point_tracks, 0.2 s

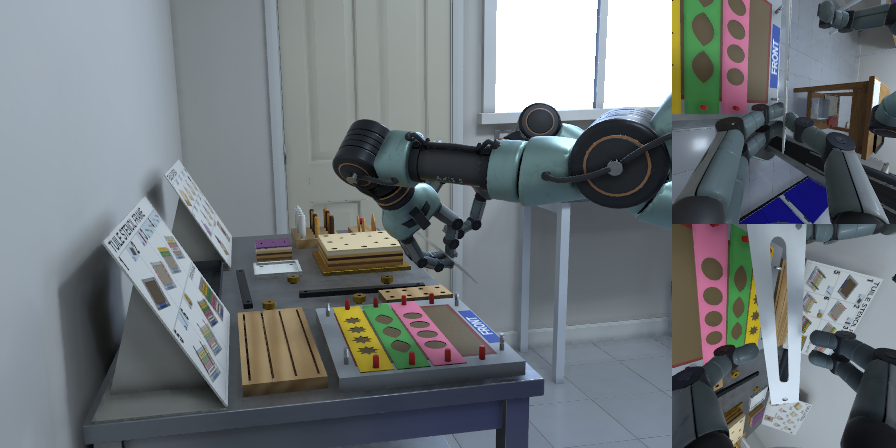R 170 -8 1109, -74 67 2, -59 -63 -51, 50, tips 0 -34 131, 12 33 132, -12 33 132. L 169 47 994, 56 60 58, 74 -67 -2, 0, tips 0 8 144, 12 -6 146, -12 -5 146. Base. Camera 450, -3 -98 -20
0: (486.2, 171.4, 1.106)
1: (444.3, 231.2, 1.127)
2: (423.5, 205.2, 1.091)
3: (0.000, -0.034, 0.131)
4: (0.012, 0.033, 0.132)
5: (-0.012, 0.033, 0.132)
10: (406.2, 205.8, 0.925)
11: (449.6, 249.0, 0.994)
12: (440.0, 257.8, 0.994)
13: (0.000, 0.008, 0.144)
14: (0.012, -0.006, 0.146)
15: (-0.012, -0.005, 0.146)
base: (0.000, 0.000, 0.000)

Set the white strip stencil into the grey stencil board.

0: (485.8, 171.6, 1.107)
1: (444.1, 231.4, 1.127)
2: (423.2, 205.5, 1.092)
3: (0.000, -0.035, 0.131)
10: (406.0, 206.0, 0.926)
11: (449.5, 249.1, 0.995)
12: (439.9, 257.9, 0.995)
13: (0.000, -0.012, 0.133)
14: (0.012, 0.009, 0.139)
15: (-0.012, 0.011, 0.138)
